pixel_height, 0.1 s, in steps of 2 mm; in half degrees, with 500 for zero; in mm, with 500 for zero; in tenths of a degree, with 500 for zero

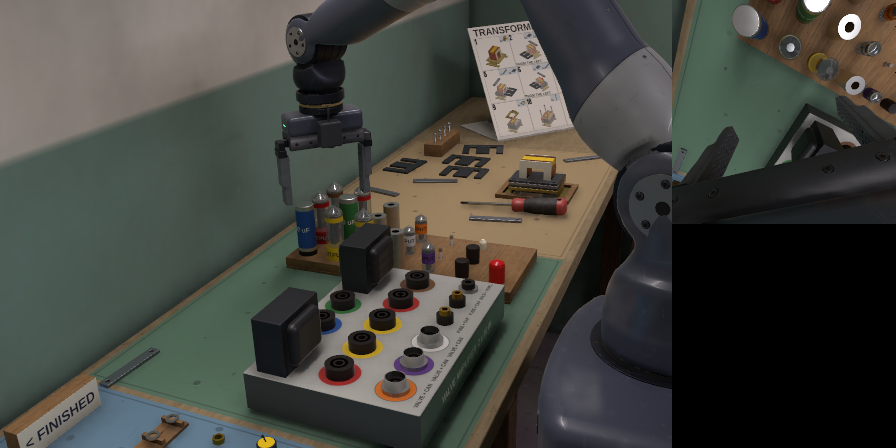R -38 366 1062, -1 100 0, 95 1 30, 110. Base. Camera 1329, -2 37 93, 100 7 0

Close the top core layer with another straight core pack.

R290201480500484500500 B500500500
